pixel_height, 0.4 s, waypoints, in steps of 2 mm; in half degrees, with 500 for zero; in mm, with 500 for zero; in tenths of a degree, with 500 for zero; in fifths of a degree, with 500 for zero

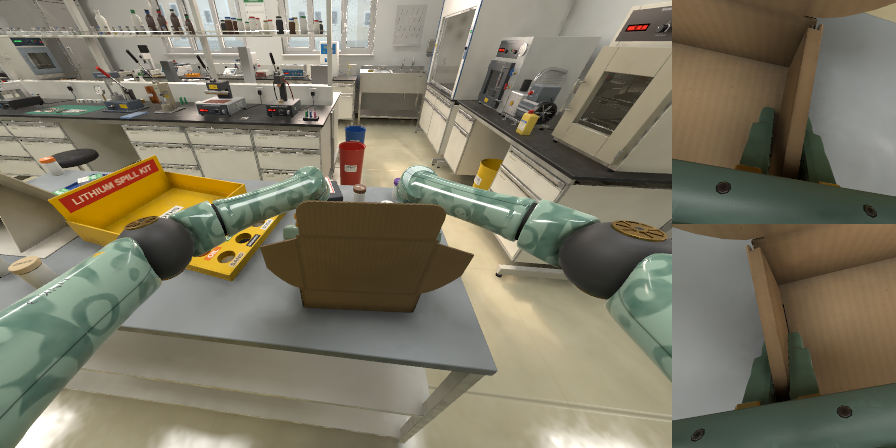R 165 423 321, -2 88 -46, -100 0 5, 9. L -63 428 328, -3 85 -52, -100 1 7, 19. Base. Head 6 39. Camera 1304, 0 63 78, 100 0 0

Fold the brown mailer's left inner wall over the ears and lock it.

R406284433491499500498 L308279433499499500490 E499500
